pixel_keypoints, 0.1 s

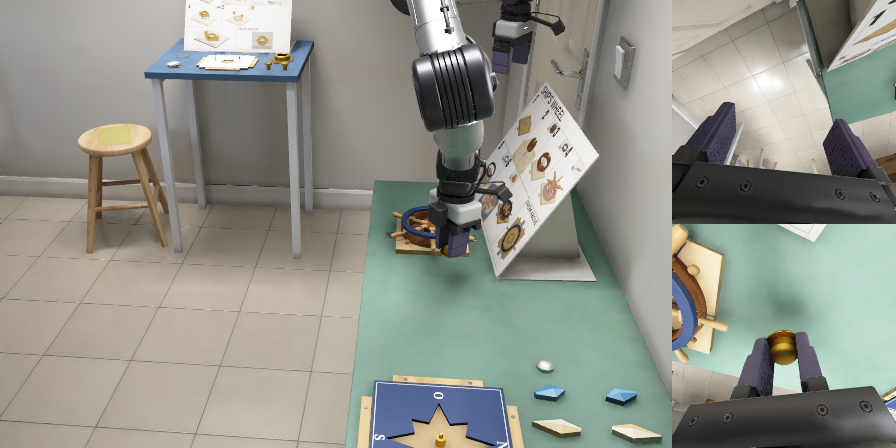R 218 40 1350, 0 87 48, 48 42 -77, 26. L 414 -383 1697, 0 88 48, -62 38 -69, 94. Base. Camera 770, 0 -87 -49

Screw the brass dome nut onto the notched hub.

R612427534604507524611513540 L678182500
